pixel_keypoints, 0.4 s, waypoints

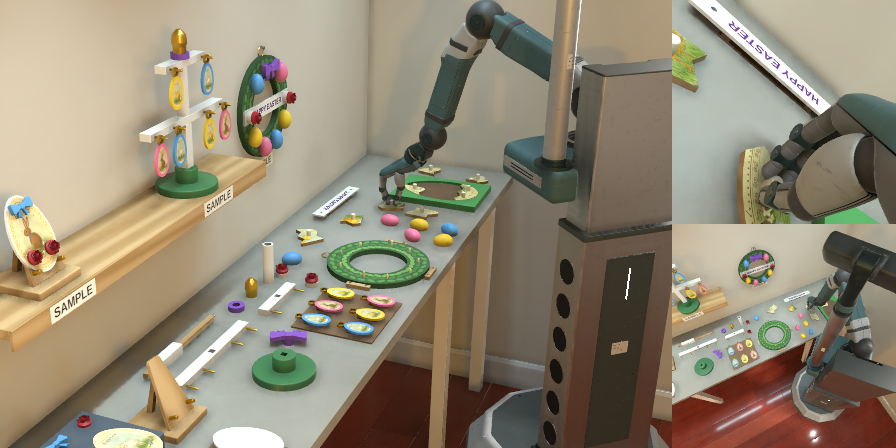R 161 -68 2802, 1 91 40, -84 -21 49, 4, tips 15 38 125, 24 57 125, 6 57 126. Base. Camera 1046, 1 -92 -39

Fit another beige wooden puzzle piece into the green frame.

R563382497564443497560442496t500506498i499497499m500496498 B500500500
